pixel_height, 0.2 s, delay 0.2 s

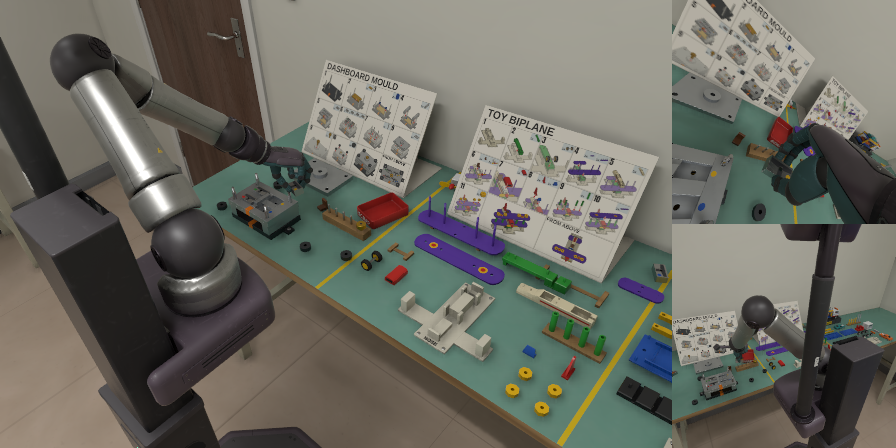R -166 778 1131, 14 99 1, 88 -13 46, 18, tips 15 30 124, 24 63 125, 6 63 125, -10 43 56, -22 42 51. Base. Camera 941, -5 63 78, 100 8 0

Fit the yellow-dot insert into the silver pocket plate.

R273181126500462498485t503525491i498488495m499488495r500500500l501500501 B500500500
